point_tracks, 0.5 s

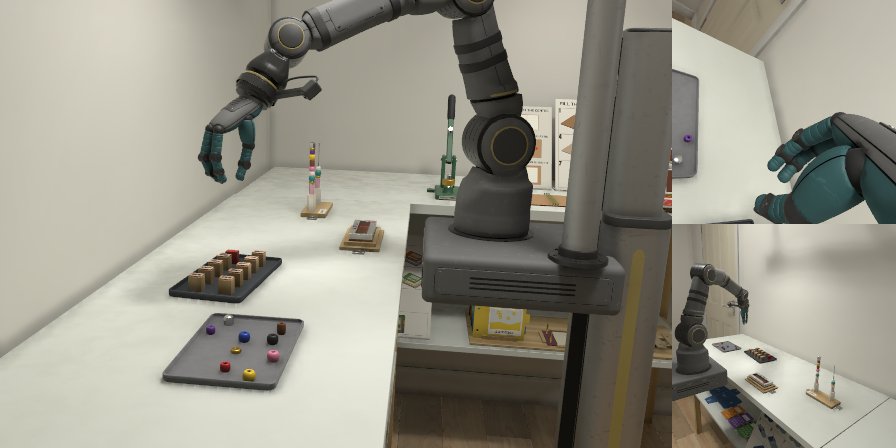R -154 -73 1038, -4 97 23, -77 12 -62, 20, tips 13 23 105, 20 56 106, 6 56 106. Base. Camera 1174, 3 -97 -23
0: (229.2, 88.7, 1.011)
1: (240.8, 171.6, 1.051)
2: (216.7, 173.6, 1.026)
3: (0.013, 0.023, 0.105)
4: (0.020, 0.056, 0.106)
5: (0.006, 0.056, 0.106)
base: (0.000, 0.000, 0.000)

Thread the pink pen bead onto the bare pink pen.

0: (257.6, 148.0, 0.898)
1: (267.3, 237.5, 0.941)
2: (246.0, 243.2, 0.909)
3: (0.013, 0.024, 0.105)
4: (0.020, 0.055, 0.106)
